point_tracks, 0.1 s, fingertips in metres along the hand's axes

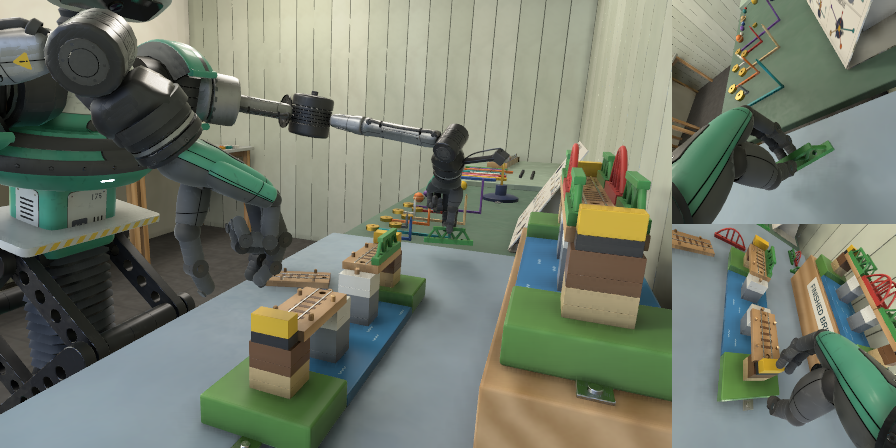R -99 49 470, -1 97 23, 80 -13 59, 36, tips 15 21 124, 24 72 125, 7 73 125, -10 40 66, -21 39 59. L 258 5 1122, -2 97 23, -17 23 -96, 4, tips 15 -36 125, 24 -55 125, 6 -56 125, -10 -40 60, -21 -39 54. Base. Camera 331, 2 -97 -23
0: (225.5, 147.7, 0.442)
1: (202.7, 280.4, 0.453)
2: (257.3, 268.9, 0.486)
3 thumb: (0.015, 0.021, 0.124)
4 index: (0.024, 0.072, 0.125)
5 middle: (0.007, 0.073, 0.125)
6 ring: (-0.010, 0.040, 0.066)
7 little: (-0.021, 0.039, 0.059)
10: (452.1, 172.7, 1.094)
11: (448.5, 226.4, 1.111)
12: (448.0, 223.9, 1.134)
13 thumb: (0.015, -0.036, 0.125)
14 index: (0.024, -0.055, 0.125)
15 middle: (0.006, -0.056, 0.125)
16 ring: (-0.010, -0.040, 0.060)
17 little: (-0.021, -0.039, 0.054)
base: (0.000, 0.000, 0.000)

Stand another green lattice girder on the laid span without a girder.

0: (210.4, 141.2, 0.433)
1: (185.7, 275.4, 0.447)
2: (246.1, 266.8, 0.473)
10: (448.2, 164.4, 1.048)
11: (443.7, 220.2, 1.067)
12: (444.6, 218.3, 1.086)
13 thumb: (0.016, -0.049, 0.120)
14 index: (0.022, -0.048, 0.123)
15 middle: (0.006, -0.049, 0.122)
16 ring: (-0.010, -0.041, 0.057)
17 little: (-0.021, -0.039, 0.053)
